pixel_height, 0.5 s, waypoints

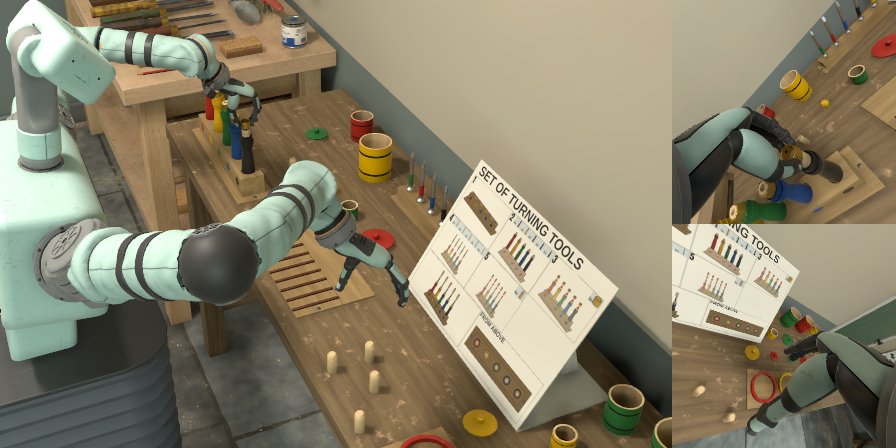R 53 881 1052, 0 100 0, 97 0 -26, 81, tips 13 -10 103, 18 89 104, 3 90 105. L -205 958 1735, 1 100 0, -88 1 -47, 15, tips 13 -26 104, 20 -54 105, 5 -54 105. Base. Camera 1146, 0 58 81, 100 0 0

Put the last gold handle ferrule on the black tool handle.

R370290265t500500500 L244125177500500500485t501489497i499506499m500506498 B500500500
